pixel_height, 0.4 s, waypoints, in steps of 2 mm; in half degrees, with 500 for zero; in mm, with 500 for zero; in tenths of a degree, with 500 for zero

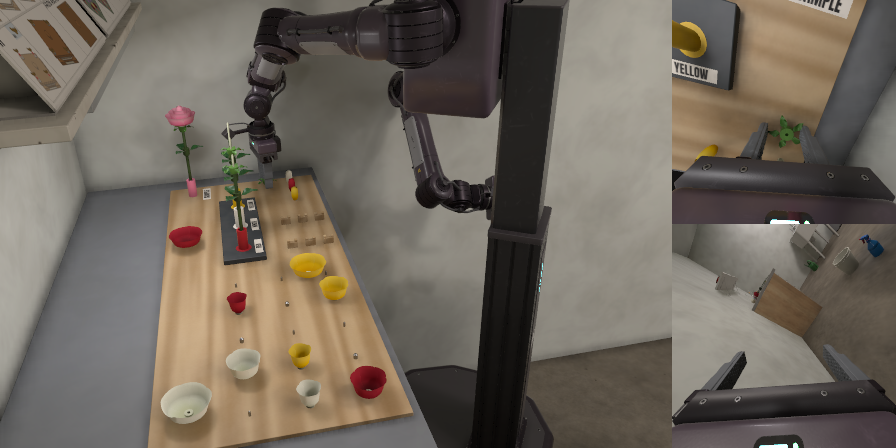R 489 719 1478, 97 18 17, -4 79 -61, 110. L -209 643 1499, 0 100 0, -35 0 94, 45. Base. Camera 1552, -2 46 89, 100 4 0

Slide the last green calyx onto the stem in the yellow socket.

R530199416500500500500 L250140519500492501492 B500500500
